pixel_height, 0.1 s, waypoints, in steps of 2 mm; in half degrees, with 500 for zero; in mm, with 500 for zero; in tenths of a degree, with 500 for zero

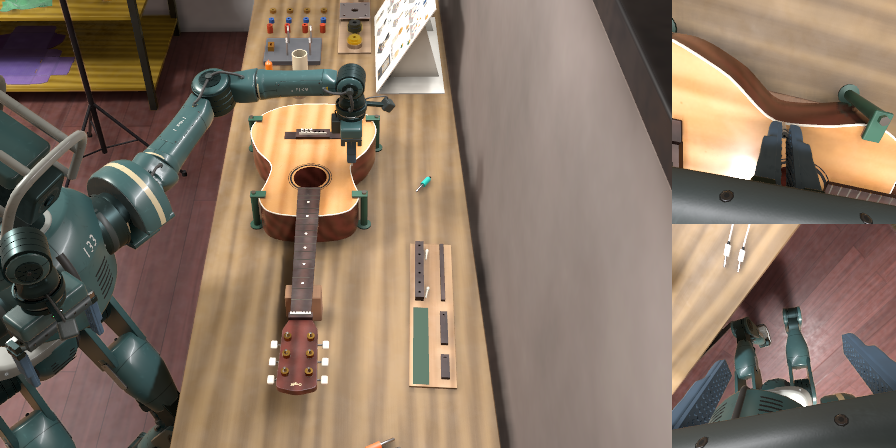R -429 980 752, 0 100 0, -61 0 -79, 110. L 11 1202 1481, 0 100 2, -2 2 -100, 6. Base. Camera 2132, -1 69 72, 100 2 0

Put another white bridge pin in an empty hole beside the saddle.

R064351576 L338134477499500499501 B500500500
